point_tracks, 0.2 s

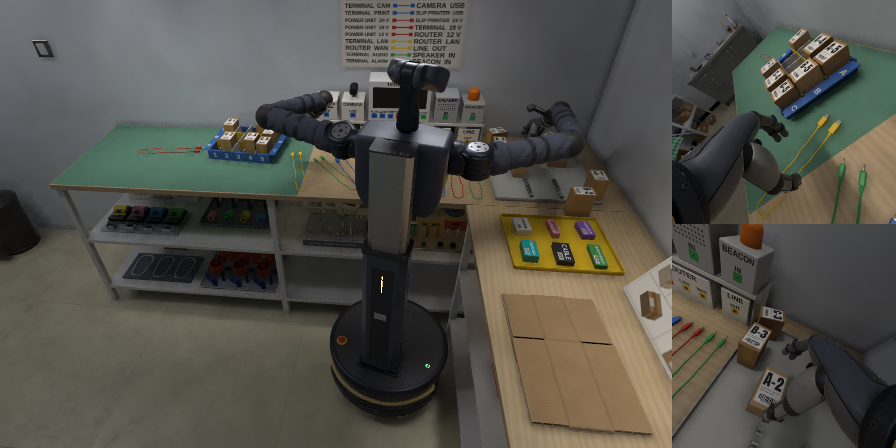R 817 -359 1897, -23 74 64, 15 -62 77, 89, tips 15 -5 125, 24 99 126, 6 98 125, -10 40 67, -21 39 59. L -143 -398 2015, 3 77 64, 98 11 -18, 60, tips 15 -9 124, 24 -84 125, 6 -84 125, -10 -40 66, -21 -39 59. Base. Camera 1091, -3 -78 -62
0: (539.6, 114.6, 1.820)
1: (527.5, 145.7, 1.855)
2: (522.8, 133.6, 1.938)
3: (0.015, -0.005, 0.125)
4: (0.024, 0.099, 0.126)
5: (0.006, 0.098, 0.125)
6: (-0.010, 0.040, 0.067)
7: (-0.021, 0.039, 0.059)
10: (301.8, 111.4, 1.939)
11: (312.3, 136.6, 2.008)
12: (295.4, 135.2, 2.022)
13: (0.015, -0.009, 0.124)
14: (0.024, -0.084, 0.125)
15: (0.006, -0.084, 0.125)
16: (-0.010, -0.040, 0.066)
17: (-0.021, -0.039, 0.059)
base: (0.000, 0.000, 0.000)

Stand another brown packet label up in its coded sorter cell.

0: (538.8, 117.4, 1.827)
1: (526.7, 148.3, 1.862)
2: (522.0, 136.2, 1.946)
5: (0.006, 0.099, 0.125)
10: (301.8, 111.4, 1.939)
11: (314.8, 136.8, 2.006)
12: (292.9, 135.0, 2.024)
13: (0.015, 0.005, 0.124)
14: (0.024, -0.099, 0.125)
15: (0.006, -0.099, 0.125)
16: (-0.010, -0.040, 0.065)
